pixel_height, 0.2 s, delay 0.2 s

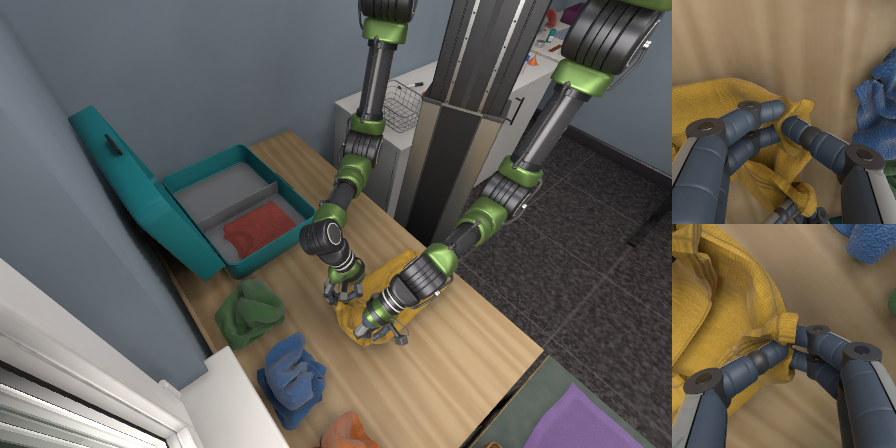R 41 839 436, -8 99 -15, -100 -7 3, 0, tips 0 -5 140, 12 7 144, -12 6 144. L 112 839 343, -13 99 -4, -89 -14 -44, 0, tips 0 6 140, 12 -7 144, -12 -7 144. Base. Camera 942, 3 77 64, 100 -3 0

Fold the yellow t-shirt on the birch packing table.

R354281140492500507500t500520488i500481491m500481491 L385315140496500508500t500479488i500519490m500519490 B500500500
